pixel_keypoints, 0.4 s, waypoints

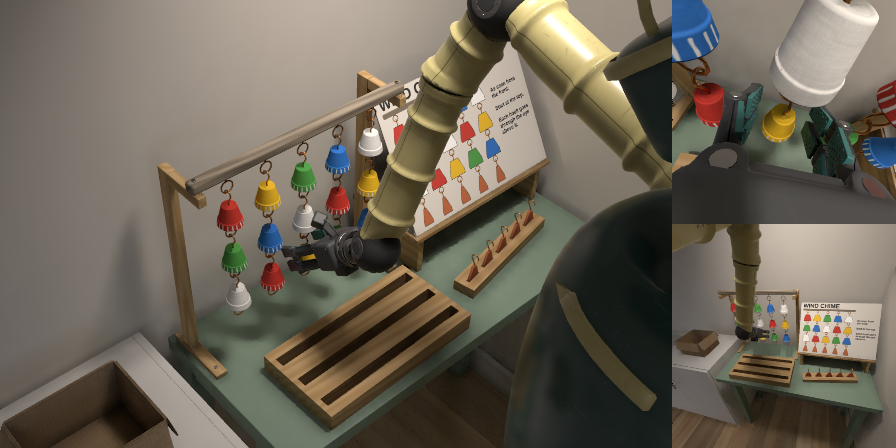R -57 49 1793, -55 3 84, 75 -44 50, 63. Camera 1403, 1 -75 -66

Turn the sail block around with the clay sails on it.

R534555480479572480515540482
